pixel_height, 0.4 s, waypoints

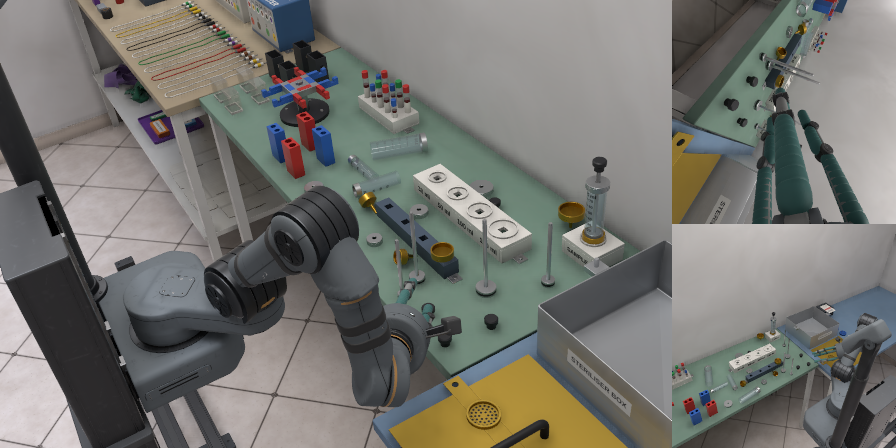R 7 936 985, 19 39 90, -80 -48 37, 46. Base. Camera 1069, -8 60 79, 99 13 0

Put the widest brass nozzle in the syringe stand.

R409280181500500500500
